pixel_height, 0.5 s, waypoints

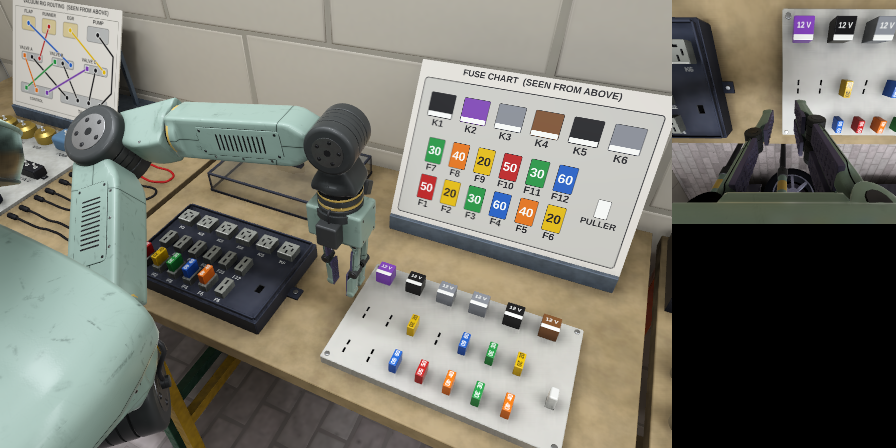R -16 576 541, -1 100 -1, 89 0 -46, 26. Base. Camera 675, -3 65 76, 100 5 0

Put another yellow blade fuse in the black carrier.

R409298072500500499500 B500500500
